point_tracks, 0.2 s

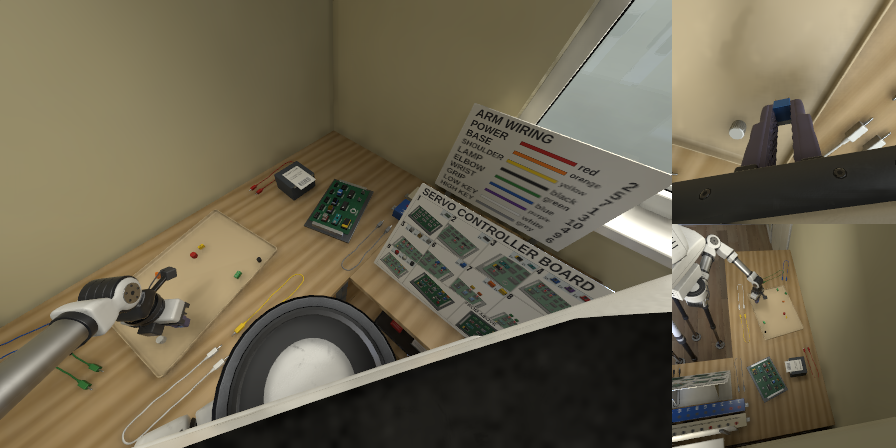R -410 260 590, -1 58 82, 100 -6 5, 14. Base. Head -15 55. Camera 688, 0 -57 -82
0: (149.0, 309.5, 0.493)
1: (172.9, 322.1, 0.590)
2: (186.3, 321.0, 0.591)
base: (0.000, 0.000, 0.000)
head: (-0.262, 0.959)

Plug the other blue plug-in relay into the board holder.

0: (160.9, 293.9, 0.495)
1: (185.5, 308.6, 0.593)
2: (193.3, 308.3, 0.594)
